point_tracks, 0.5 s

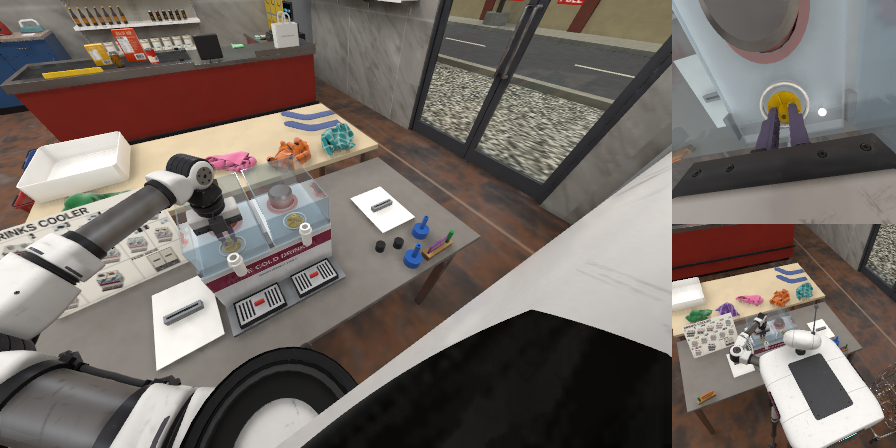R -299 44 624, -1 67 74, 86 -37 35, 14. Base. Camera 742, 0 -67 -74
0: (210.5, 207.7, 0.535)
1: (221.5, 241.1, 0.618)
2: (234.0, 236.3, 0.630)
base: (0.000, 0.000, 0.000)

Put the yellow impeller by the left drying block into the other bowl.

0: (211.6, 210.2, 0.539)
1: (219.1, 244.1, 0.620)
2: (238.1, 236.6, 0.638)
